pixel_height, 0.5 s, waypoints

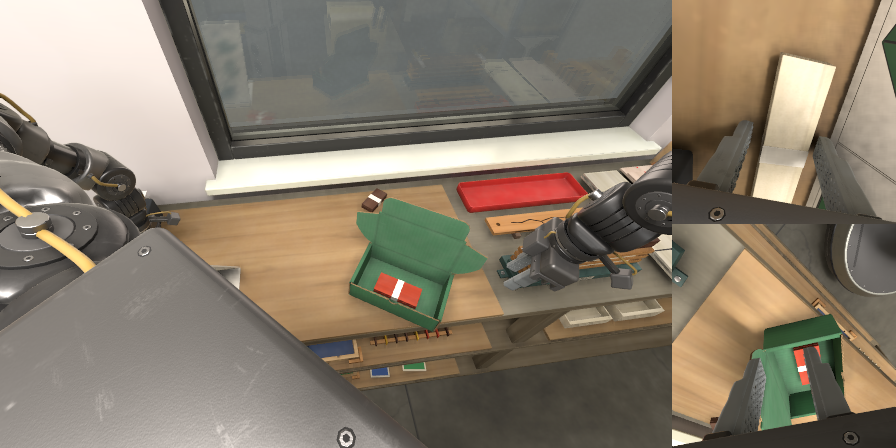R 340 529 295, -23 97 11, -44 0 -90, 34. L -477 714 439, -2 99 -11, 12 -10 -99, 53. Base. Head 38 52. Camera 743, 0 78 62, 100 0 0

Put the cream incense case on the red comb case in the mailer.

R513274215 L155260030 B500500500
